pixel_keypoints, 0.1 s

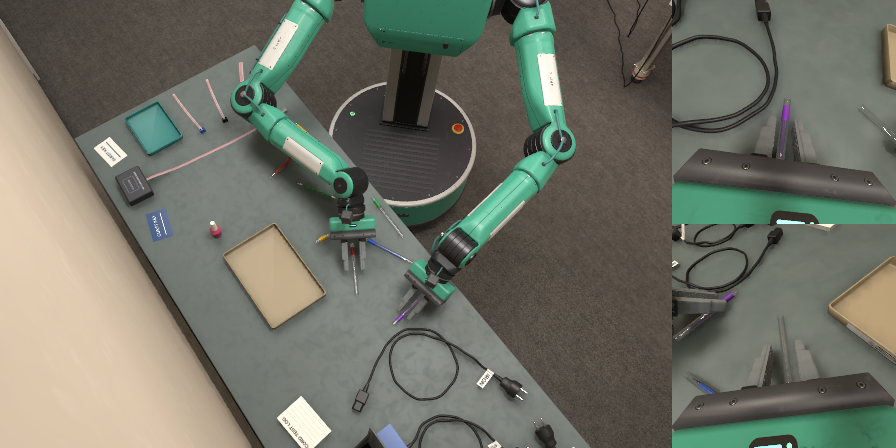R 46 102 1559, 6 97 22, -100 6 -3, 30. L 174 211 1517, -51 75 42, -70 -65 31, 22. Camera 1472, 0 -44 -90

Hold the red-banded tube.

R515496501527564502507566502 L598575500563618500576636500
